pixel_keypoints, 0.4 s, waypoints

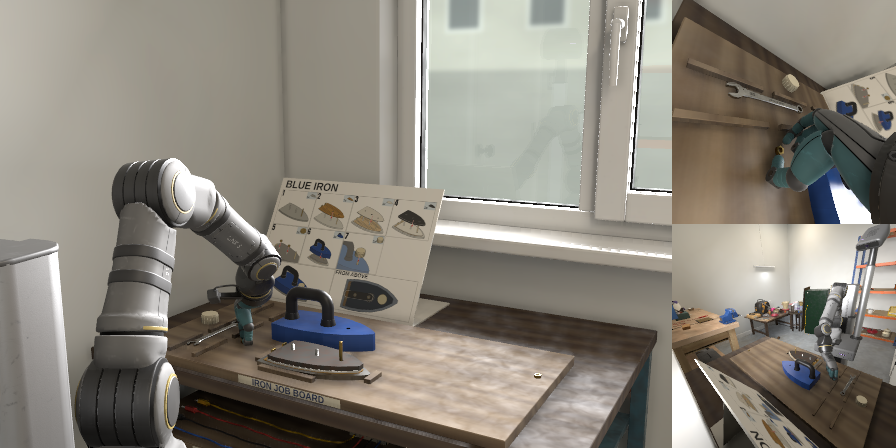R -169 222 1371, 1 98 19, -26 -19 95, 11, tips 14 23 90, 14 56 92, 5 37 62. Base. Camera 498, -1 -98 -19

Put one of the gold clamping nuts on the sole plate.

R407584500410681498408671502t500501500i500500500m500500500 B500500500
